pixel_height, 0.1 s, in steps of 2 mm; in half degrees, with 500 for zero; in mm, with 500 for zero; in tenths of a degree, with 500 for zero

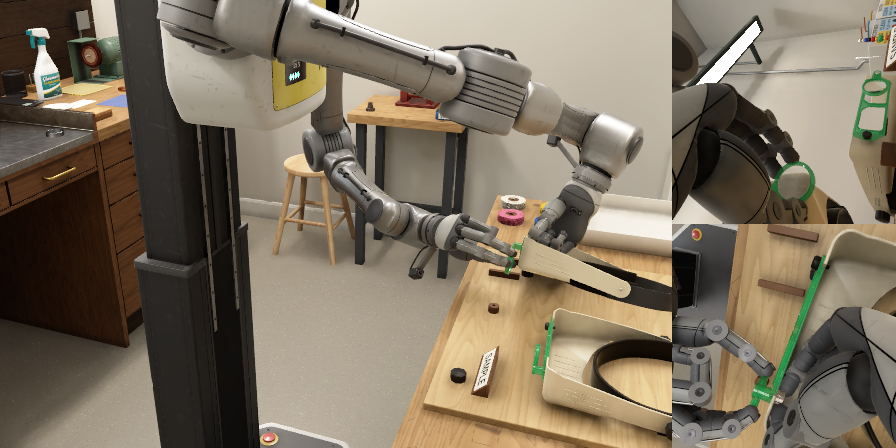R 320 494 1003, -72 36 -60, 14 91 38, 1, tips 18 38 122, 19 64 123, 7 47 78, -10 43 70. L 285 511 1006, 84 17 -51, 30 64 70, 28, tips 15 -27 134, 26 -73 135, 6 -70 135, -11 -47 60. Base. Camera 1466, 0 40 91, 100 0 0

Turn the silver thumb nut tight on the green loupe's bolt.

R526250486498501497501t500499501i500500500m500500503r500500502 L505259478500500500484t496458483i497522492m499517493r500500500 B500500500
